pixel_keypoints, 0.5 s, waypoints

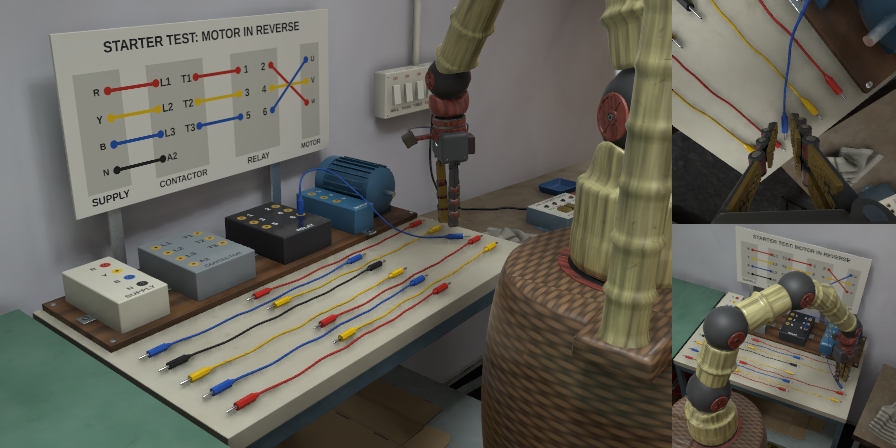R 234 -19 1473, 8 93 36, -10 -35 93, 19. Base. Camera 561, -1 -93 -35

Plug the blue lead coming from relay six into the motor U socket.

R612425509616513509611503509 B500500500
